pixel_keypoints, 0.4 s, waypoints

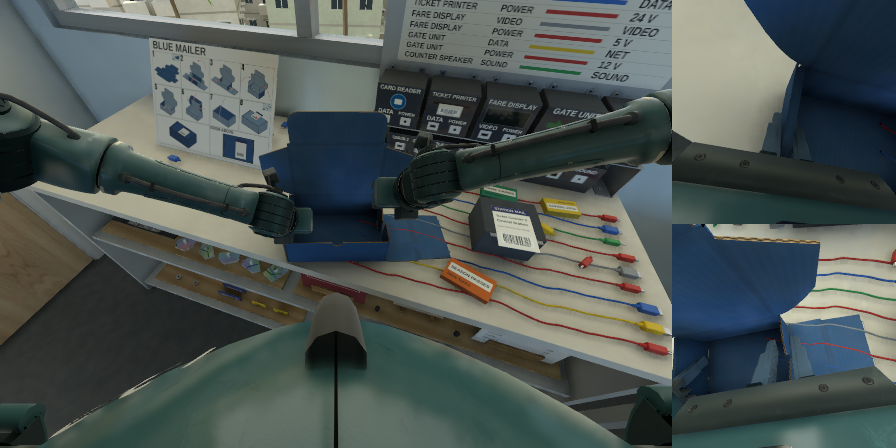R 113 -45 562, -9 8 99, 100 0 9, 19. L -104 3 621, -2 9 100, 100 -1 2, 9. Base. Head 0 50. Camera 1258, 0 -64 -77

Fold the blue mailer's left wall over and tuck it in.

R603413550561460509569463514 L421481525439490520431490521 B500500500
